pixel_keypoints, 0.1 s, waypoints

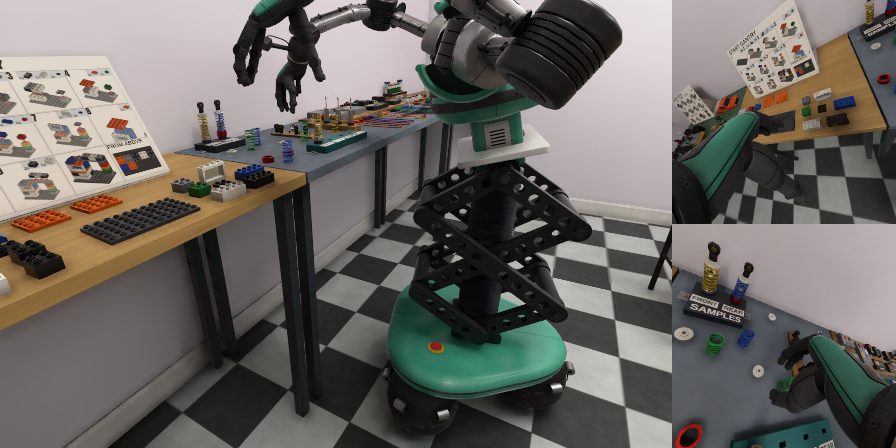R -142 -346 1087, 3 91 42, -53 -34 78, 39, tips 15 20 124, 24 74 125, 7 74 125, -10 40 66, -22 39 59. L -85 -239 587, 4 91 42, 99 1 -12, 96, tips 15 12 123, 21 -106 124, 4 -106 125, -13 -107 122, -28 -104 102. Base. Camera 1042, -3 -91 -41

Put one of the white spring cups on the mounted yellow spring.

R442288537449352539443349532t500501500i500499500m500499500r500500500l500499500 L438149499482276499412280500 B500500500
